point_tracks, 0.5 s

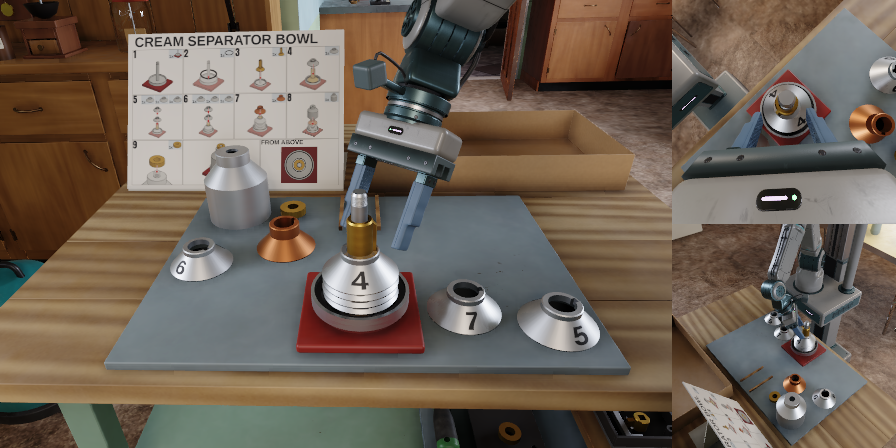R 44 5 532, -31 94 11, -74 -32 60, 63. Base. Camera 393, -3 -87 -50
0: (409.8, 123.2, 0.519)
1: (405.0, 239.4, 0.508)
2: (346.7, 215.7, 0.557)
base: (0.000, 0.000, 0.000)

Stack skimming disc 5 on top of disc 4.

0: (508.4, 121.1, 0.518)
1: (507.0, 237.5, 0.506)
2: (439.0, 214.5, 0.555)
